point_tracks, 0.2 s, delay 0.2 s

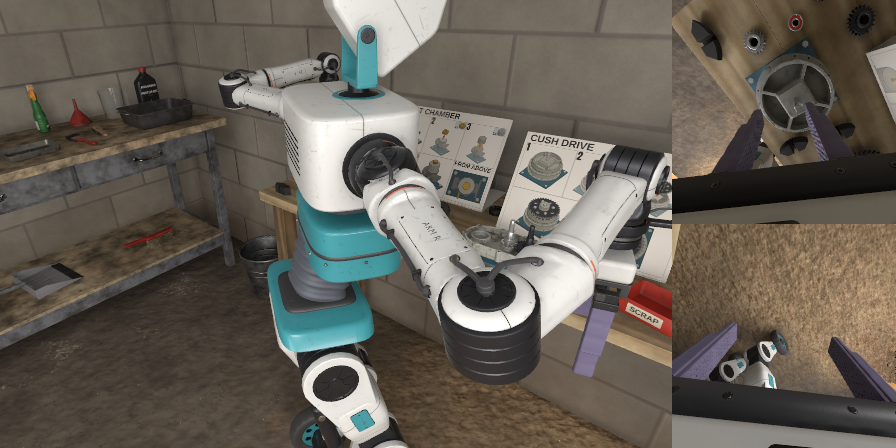R 370 166 662, 3 88 47, -42 44 -80, 128. L -14 -262 1464, 4 89 46, 92 -22 34, 58. Base. Camera 1460, -3 -88 -47
0: (601.6, 266.4, 0.606)
1: (580.0, 304.4, 0.721)
2: (583.1, 367.7, 0.603)
10: (329.3, 107.8, 1.408)
11: (341.6, 142.4, 1.477)
12: (320.0, 146.0, 1.450)
base: (0.000, 0.000, 0.000)

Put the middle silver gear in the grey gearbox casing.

0: (601.6, 266.3, 0.606)
1: (580.0, 304.4, 0.721)
2: (583.1, 367.5, 0.603)
10: (310.8, 117.1, 1.480)
11: (323.0, 149.5, 1.550)
12: (302.4, 153.3, 1.521)
